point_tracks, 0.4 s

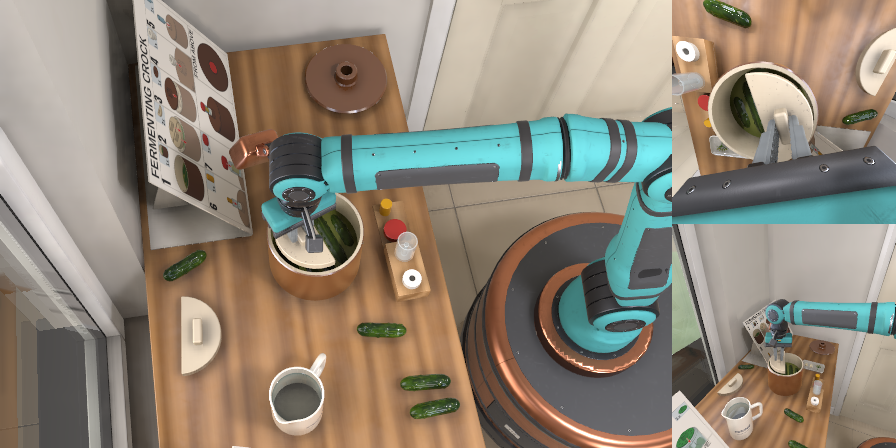R -62 12 1381, -4 42 91, -86 44 -24, 16. Camera 2224, 4 -42 -91
0: (298.0, 198.7, 1.272)
1: (307.4, 225.5, 1.385)
2: (289.0, 235.0, 1.377)

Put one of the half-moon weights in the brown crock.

0: (298.5, 208.8, 1.307)
1: (303.7, 236.2, 1.418)
2: (293.6, 241.4, 1.413)
